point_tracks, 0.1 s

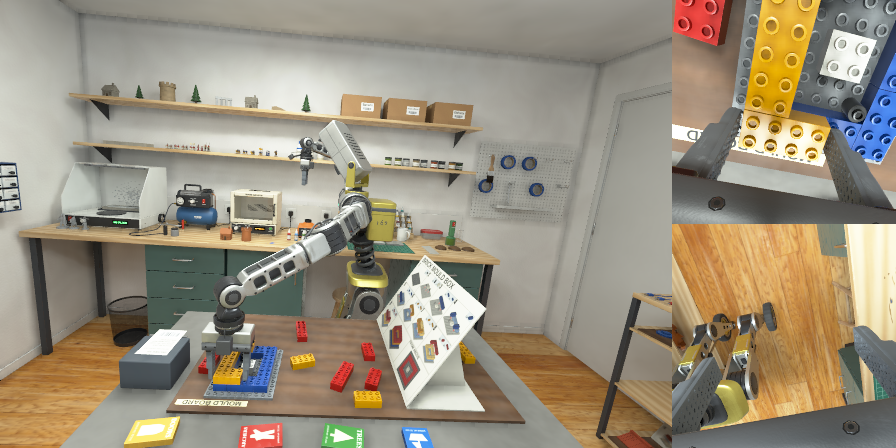R -171 -226 1660, -7 98 18, -1 -19 98, 110. L -259 360 736, -7 98 19, 100 7 5, 69. Base. Camera 1379, 7 -98 -18
0: (304.9, 159.1, 1.638)
1: (302.6, 182.2, 1.596)
2: (304.6, 181.0, 1.724)
10: (228.3, 326.6, 0.713)
11: (246.6, 372.8, 0.738)
12: (209.0, 371.4, 0.733)
base: (0.000, 0.000, 0.000)

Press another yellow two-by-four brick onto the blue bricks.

0: (304.9, 159.2, 1.638)
1: (302.6, 182.3, 1.596)
2: (304.6, 181.0, 1.724)
10: (228.4, 326.4, 0.714)
11: (246.6, 372.7, 0.738)
12: (209.1, 371.2, 0.733)
